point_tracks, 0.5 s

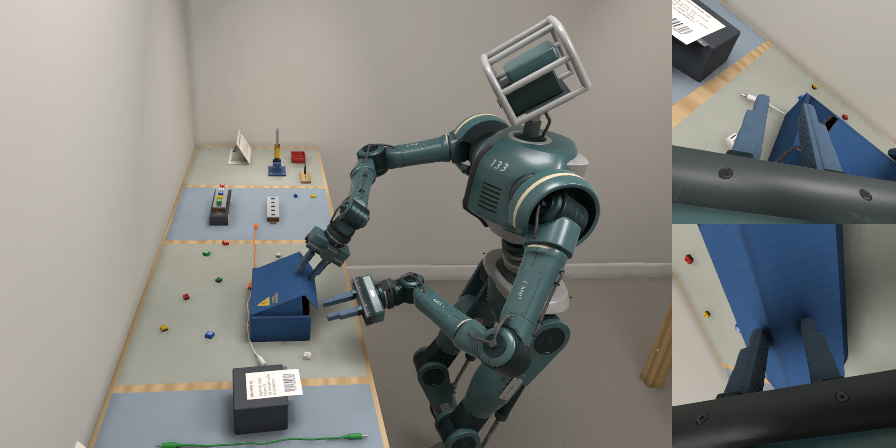R -80 128 1417, -61 73 31, 79 50 37, 31. L -15 204 1281, -96 23 -16, -28 -75 60, 28. Base. Camera 906, 6 -89 -46
0: (332.3, 238.9, 1.380)
1: (296.7, 267.0, 1.408)
2: (312.4, 276.1, 1.427)
10: (376.5, 296.1, 1.300)
11: (326.0, 300.1, 1.295)
12: (331.4, 317.2, 1.267)
base: (0.000, 0.000, 0.000)

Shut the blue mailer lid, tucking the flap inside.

0: (353.7, 236.7, 1.402)
1: (308.3, 254.0, 1.402)
2: (327.3, 273.2, 1.441)
10: (376.4, 296.1, 1.300)
11: (325.9, 300.1, 1.296)
12: (331.4, 317.2, 1.267)
